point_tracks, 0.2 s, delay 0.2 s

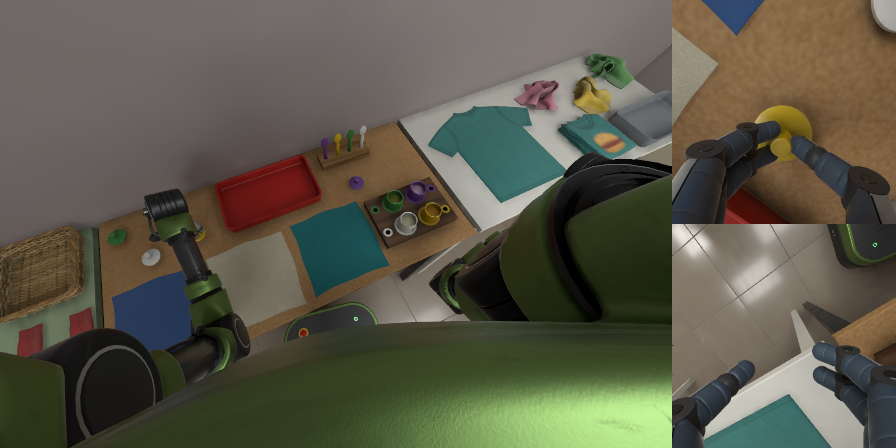R 587 2 694, 0 41 91, -100 -6 3, 50, tips 0 -34 146, 12 33 147, -12 33 147. L -468 22 810, 0 41 91, -90 -40 18, 7, tips 0 13 145, 12 -11 146, -12 -11 146. Base. Camera 795, 0 -42 -91
0: (584.1, 202.9, 0.585)
1: (557.8, 224.6, 0.693)
2: (532.3, 223.1, 0.695)
3: (0.000, -0.034, 0.146)
4: (0.012, 0.033, 0.147)
5: (-0.012, 0.033, 0.147)
10: (169.3, 213.2, 0.701)
11: (188.3, 228.0, 0.813)
12: (195.0, 231.4, 0.808)
13: (0.000, 0.013, 0.145)
14: (0.012, -0.011, 0.146)
15: (-0.012, -0.011, 0.146)
base: (0.000, 0.000, 0.000)

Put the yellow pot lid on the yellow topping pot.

4: (0.012, 0.032, 0.147)
5: (-0.012, 0.032, 0.147)
10: (165.0, 201.2, 0.646)
11: (186.9, 219.4, 0.757)
12: (191.9, 222.3, 0.753)
13: (0.000, 0.002, 0.140)
14: (0.012, -0.003, 0.143)
15: (-0.012, -0.003, 0.143)
